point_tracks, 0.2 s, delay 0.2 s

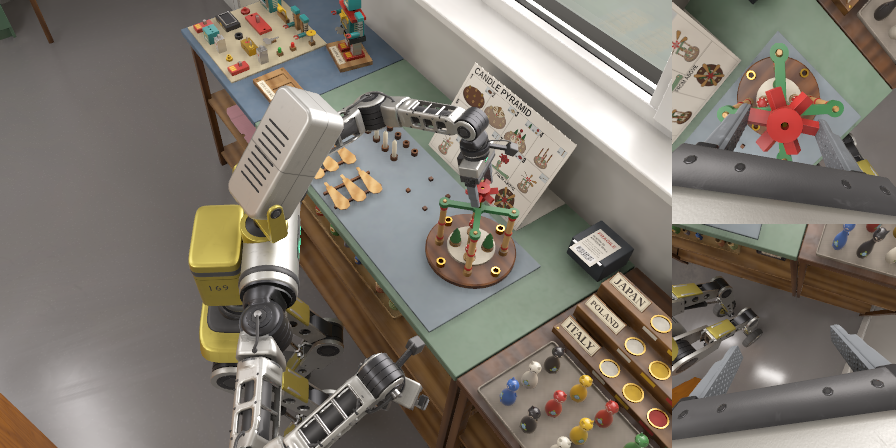R 117 328 1291, 20 35 92, 87 36 -33, 110. L 365 -84 1637, 26 70 67, -48 69 -53, 80. Base. Camera 1508, -4 -62 -78
0: (386.6, 381.6, 1.181)
1: (365.2, 374.8, 1.313)
2: (424.6, 404.3, 1.270)
10: (475.1, 152.7, 1.557)
11: (473.4, 203.0, 1.610)
12: (487.9, 176.4, 1.664)
base: (0.000, 0.000, 0.000)

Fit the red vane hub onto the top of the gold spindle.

10: (474.7, 155.2, 1.563)
11: (473.8, 203.9, 1.619)
12: (486.8, 179.9, 1.667)
